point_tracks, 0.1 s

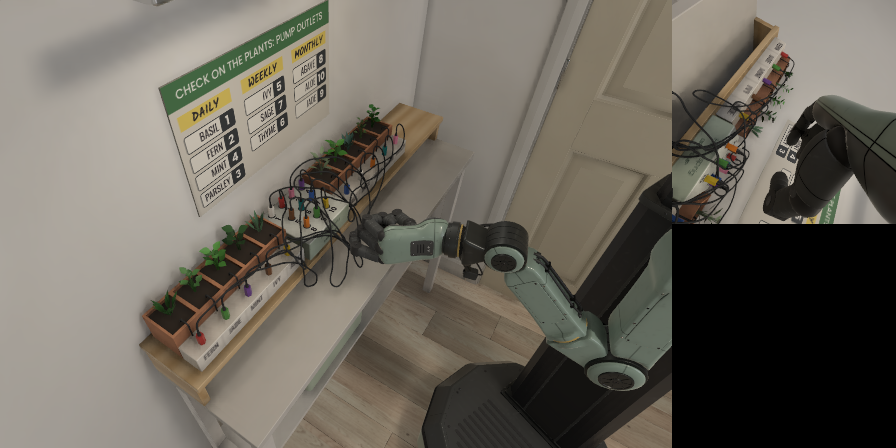R 66 -3 869, -53 -46 71, -84 39 -38, 27, tips 22 24 129, 22 89 130, 8 52 89, -13 49 79. Base. Camera 884, 0 -70 -72
0: (406.9, 252.0, 0.783)
1: (377.4, 217.2, 0.878)
2: (358.3, 226.3, 0.860)
3: (0.022, 0.024, 0.129)
4: (0.022, 0.089, 0.130)
5: (0.008, 0.052, 0.089)
6: (-0.013, 0.049, 0.079)
base: (0.000, 0.000, 0.000)

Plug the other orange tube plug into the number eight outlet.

0: (410.4, 252.3, 0.779)
1: (380.7, 217.3, 0.874)
2: (361.4, 226.3, 0.856)
5: (0.007, 0.053, 0.089)
